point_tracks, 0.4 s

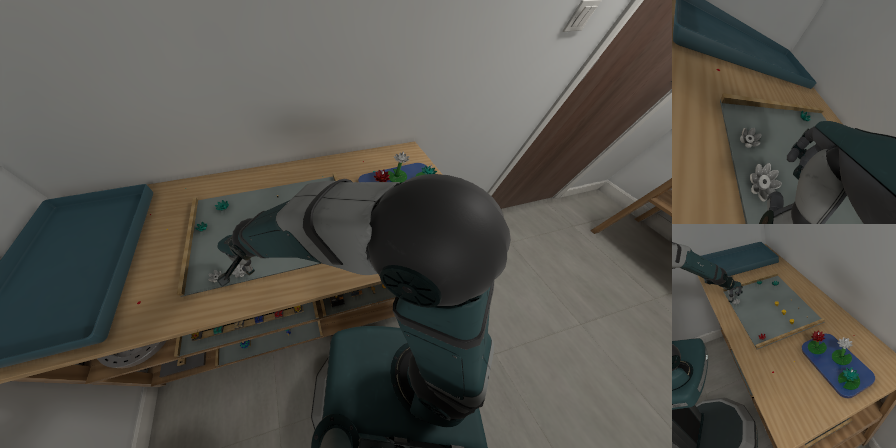R -272 114 632, -5 65 76, -79 -49 37, 28, tips 16 17 107, 16 77 107, 6 43 74. Camera 615, 0 -61 -80
0: (224.9, 237.7, 0.541)
1: (244.2, 268.1, 0.623)
2: (233.4, 258.6, 0.641)
3: (0.016, 0.017, 0.107)
4: (0.016, 0.077, 0.107)
5: (0.006, 0.043, 0.074)

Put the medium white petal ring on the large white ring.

0: (223.8, 240.3, 0.544)
1: (243.0, 270.4, 0.626)
2: (232.3, 260.8, 0.644)
3: (0.016, 0.017, 0.106)
